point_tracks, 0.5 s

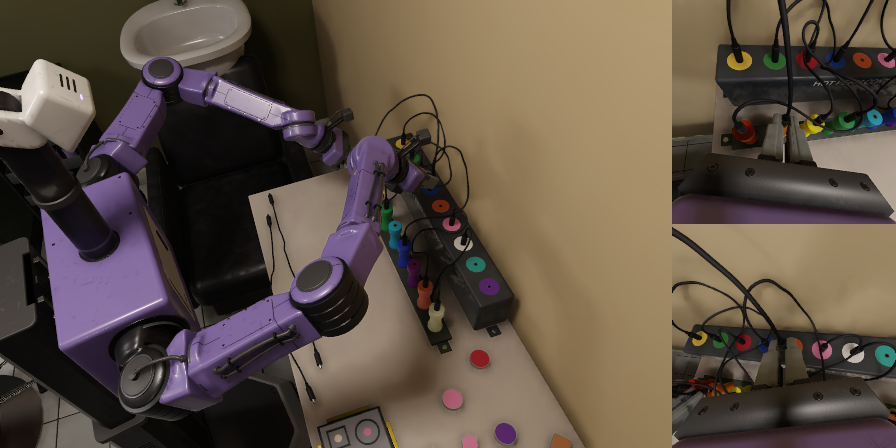R 206 -98 1095, 67 11 73, 52 62 -58, 11. L 74 -149 1261, 77 39 50, 3 77 -64, 10. Base. Camera 1006, -10 -63 -77
0: (396.3, 168.3, 1.007)
1: (423.4, 174.8, 1.104)
2: (432.2, 182.9, 1.086)
10: (327.5, 142.5, 1.200)
11: (364.5, 168.6, 1.251)
12: (363.8, 160.5, 1.270)
base: (0.000, 0.000, 0.000)

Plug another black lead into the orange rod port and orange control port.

0: (381.7, 151.9, 0.968)
1: (412.6, 161.8, 1.061)
2: (418.4, 167.0, 1.050)
10: (327.4, 142.5, 1.200)
11: (364.3, 167.4, 1.254)
12: (363.8, 161.9, 1.267)
